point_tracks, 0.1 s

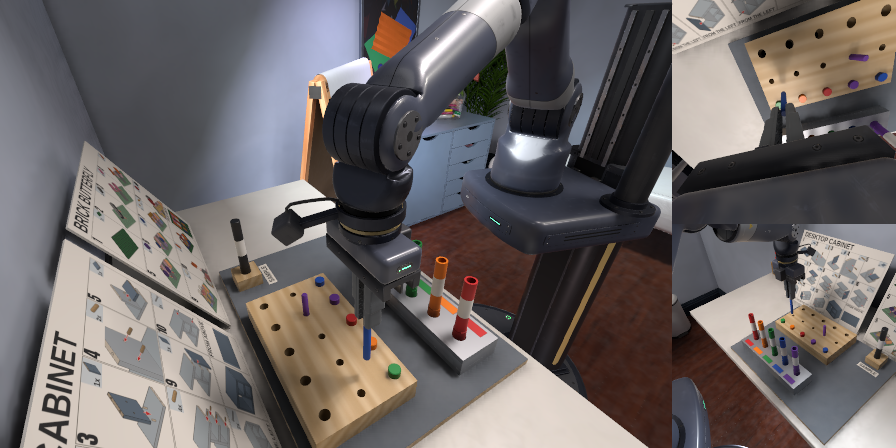R 39 108 410, 3 86 52, -51 -43 75, 9. Base. Camera 471, -3 -85 -52
0: (368.9, 227.7, 0.348)
1: (373.6, 319.0, 0.400)
2: (360.1, 304.3, 0.421)
base: (0.000, 0.000, 0.000)

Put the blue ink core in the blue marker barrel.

0: (378.1, 186.8, 0.369)
1: (379.5, 276.7, 0.424)
2: (370.2, 268.1, 0.439)
